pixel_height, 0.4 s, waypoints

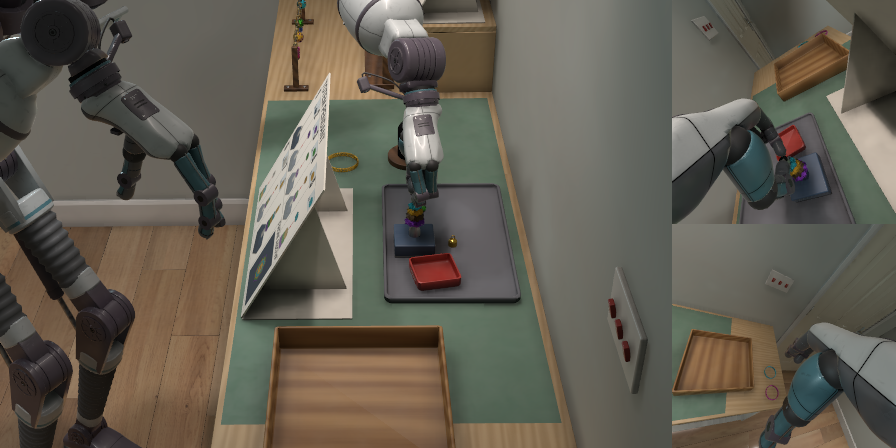R -232 730 1131, 0 100 0, 85 0 -52, 119, tips 21 -14 152, 30 130 154, 6 130 155. L 127 1037 1606, 0 100 0, -17 0 99, 1, tips 24 -41 134, 27 -70 136, 9 -54 85. Base. Camera 1150, -1 56 83, 100 2 0

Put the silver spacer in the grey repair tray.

R167202420t500500500 L438188131500500500499t500496499i500504498m500500498 B500500500
